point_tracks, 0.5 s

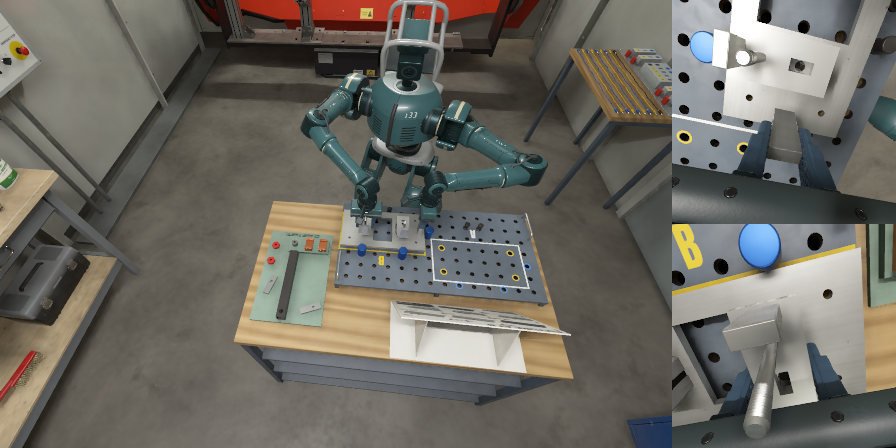R 111 1 1230, 3 57 82, -99 -7 8, 45. L 316 -9 1178, 2 57 82, 11 -81 57, 28. Base. Camera 1915, -3 -57 -82
0: (365.6, 203.7, 1.132)
1: (372.5, 223.8, 1.228)
2: (355.6, 222.5, 1.233)
10: (428.2, 200.0, 1.080)
11: (420.8, 215.4, 1.191)
12: (421.4, 226.0, 1.164)
base: (0.000, 0.000, 0.000)

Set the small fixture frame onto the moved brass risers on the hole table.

0: (366.0, 204.0, 1.136)
1: (374.4, 224.4, 1.231)
2: (353.9, 222.7, 1.237)
10: (427.6, 200.6, 1.083)
11: (420.3, 214.6, 1.199)
12: (421.0, 227.9, 1.164)
